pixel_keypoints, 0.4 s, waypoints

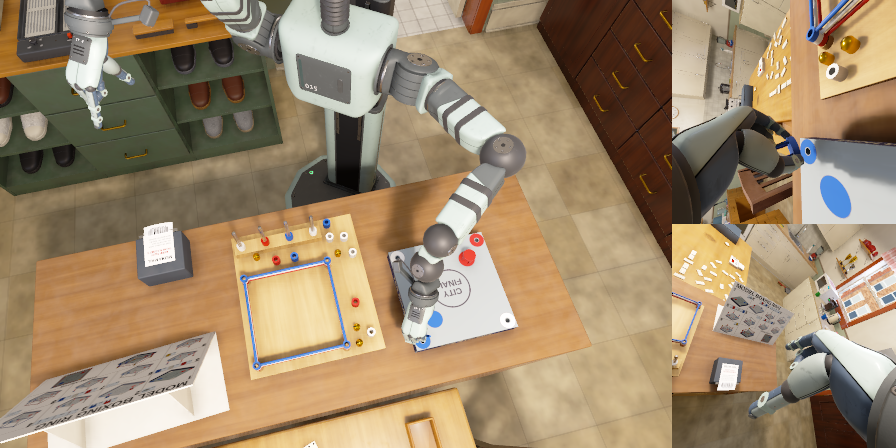R -382 -210 755, 1 40 92, -38 85 -37, 61, tips 13 -11 103, 13 89 104, 5 36 63, -8 34 55. L 194 256 1039, 33 53 78, 48 -81 34, 16, tips 12 -20 104, 13 -59 105, 5 -37 56, -8 -35 49. Base. Camera 1137, -1 -40 -92

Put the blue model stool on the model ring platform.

R240236500292289501264345499t500500500i500500500m500501501r500500500 L607635486593640503588651508t500496500i500504499m500500499r500500500 B500500500
